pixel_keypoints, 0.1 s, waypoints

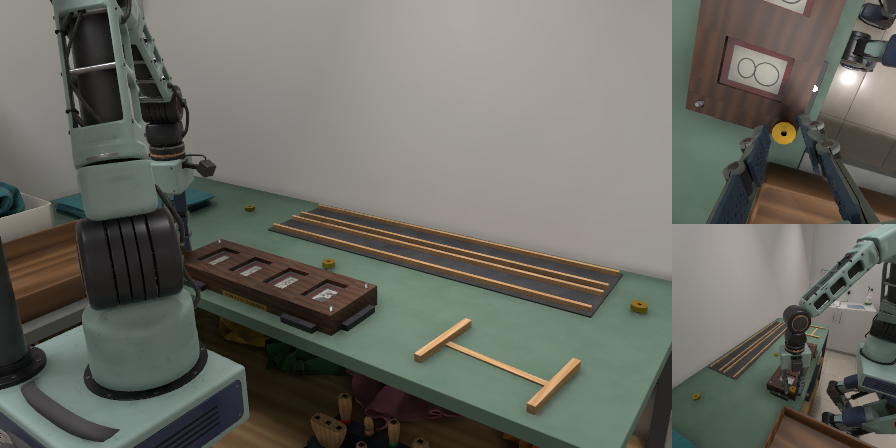R -306 45 1200, 3 93 36, -8 36 -93, 37. Base. Camera 512, -3 -94 -35

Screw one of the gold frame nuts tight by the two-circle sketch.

R337447500339526497350540503 B500500500
